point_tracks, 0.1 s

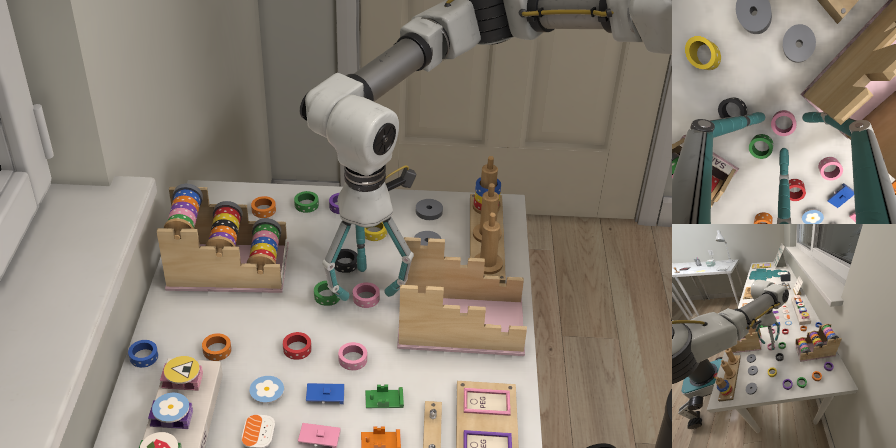R 46 92 1573, 2 77 64, 11 64 -76, 66, tips 0 -39 200, 34 20 199, -34 20 199. Base. Camera 1115, -2 -77 -64
0: (364.2, 223.2, 1.496)
1: (360.9, 263.7, 1.606)
2: (368.1, 300.8, 1.540)
3: (0.000, -0.039, 0.200)
4: (0.034, 0.020, 0.199)
5: (-0.034, 0.020, 0.199)
base: (0.000, 0.000, 0.000)

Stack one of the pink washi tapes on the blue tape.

0: (364.3, 226.7, 1.501)
1: (361.2, 266.9, 1.611)
2: (368.4, 304.0, 1.545)
3: (0.000, -0.040, 0.199)
5: (-0.035, 0.020, 0.199)
